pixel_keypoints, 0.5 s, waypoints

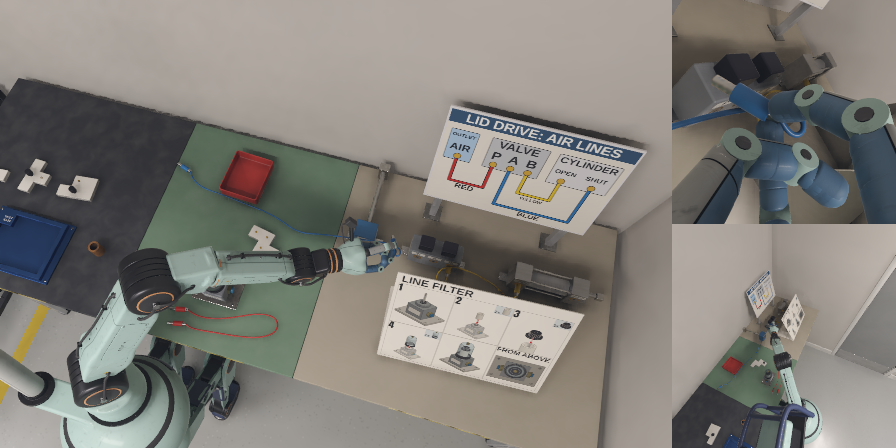R 147 66 1301, 94 -13 31, 31 72 -62, 18, tips 0 28 101, 9 -7 139, -10 -5 140. Base. Camera 1408, 0 -38 -92

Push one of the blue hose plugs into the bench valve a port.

R539577551578565548580582561t500500500i485499491m516498491 B500500500
